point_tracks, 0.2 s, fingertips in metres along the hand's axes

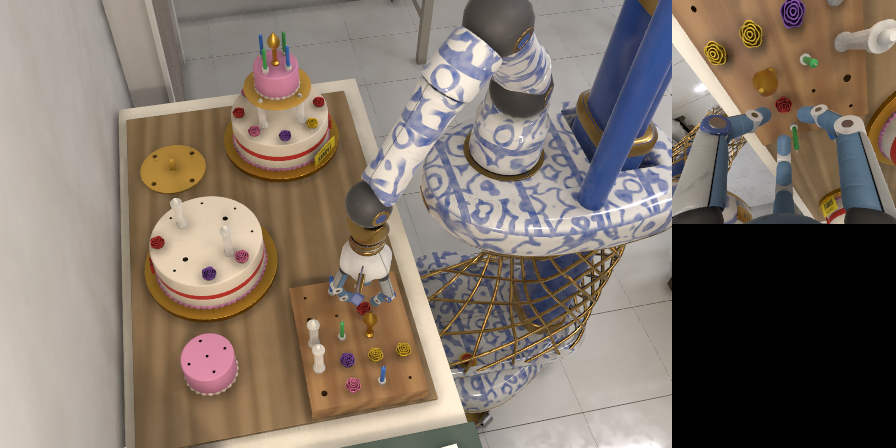R 52 123 1298, 0 61 79, -75 -52 40, 35, tips 0 -25 146, 23 13 146, -22 13 146. Base. Camera 1217, 0 -61 -79
0: (365.3, 252.1, 1.203)
1: (374.9, 298.8, 1.287)
2: (351.6, 281.9, 1.309)
3 thumb: (0.000, -0.025, 0.146)
4 index: (0.023, 0.013, 0.146)
5 middle: (-0.022, 0.013, 0.146)
base: (0.000, 0.000, 0.000)

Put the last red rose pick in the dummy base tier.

0: (364.8, 263.4, 1.230)
1: (374.2, 308.6, 1.313)
2: (351.3, 291.9, 1.335)
5 middle: (-0.021, 0.012, 0.146)
